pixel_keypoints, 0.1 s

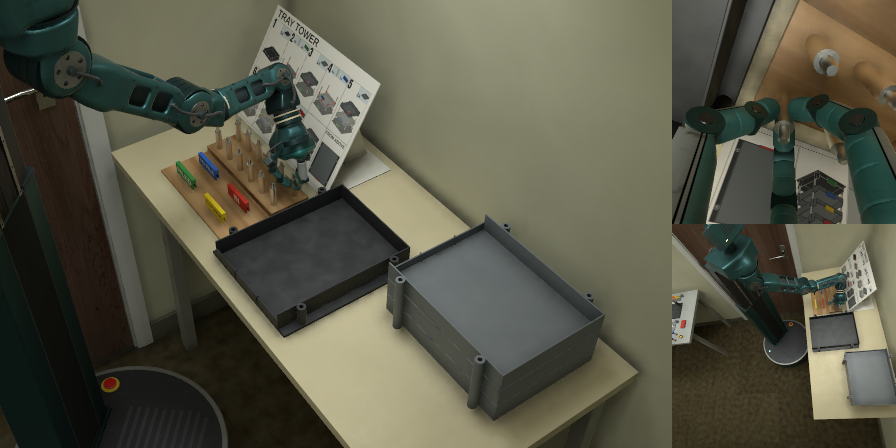R -96 -97 2001, 0 73 69, -51 -59 62, 9, tips 0 -13 152, 11 6 152, -11 7 152. Base. Camera 1363, 0 -73 -68

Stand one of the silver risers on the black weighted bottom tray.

R455367497459433498455426495t500511494i483491490m516491491 B500500500
